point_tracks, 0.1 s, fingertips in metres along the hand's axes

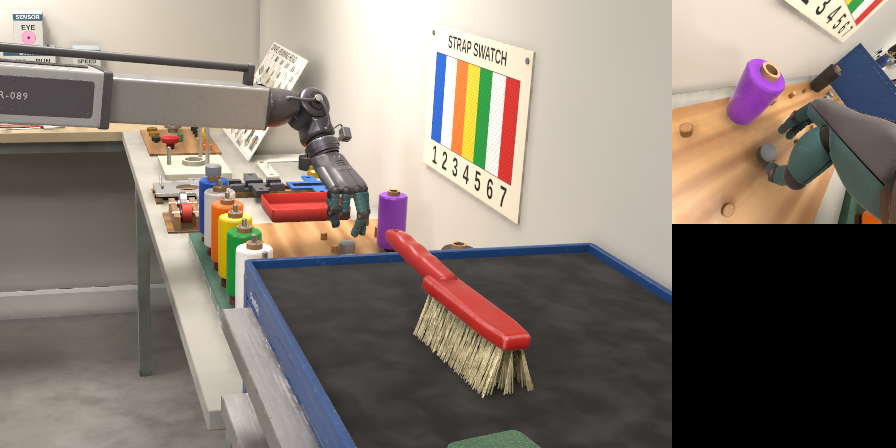R 21 2 1853, -4 96 28, 65 24 -72, 48, tips 15 16 122, 23 79 123, 6 79 123, -8 31 78, -18 32 70. Base. Camera 589, 4 -96 -28
0: (349.2, 161.1, 1.819)
1: (334.4, 219.5, 1.877)
2: (358.3, 228.3, 1.828)
3 thumb: (0.015, 0.016, 0.122)
4 index: (0.023, 0.079, 0.123)
5 middle: (0.006, 0.079, 0.123)
6 ring: (-0.008, 0.031, 0.078)
7 little: (-0.018, 0.032, 0.070)
base: (0.000, 0.000, 0.000)

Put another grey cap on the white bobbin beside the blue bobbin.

0: (350.1, 165.1, 1.820)
1: (335.6, 223.3, 1.878)
2: (359.5, 232.1, 1.830)
4 index: (0.024, 0.079, 0.123)
5 middle: (0.007, 0.079, 0.123)
6 ring: (-0.009, 0.031, 0.077)
7 little: (-0.018, 0.033, 0.071)
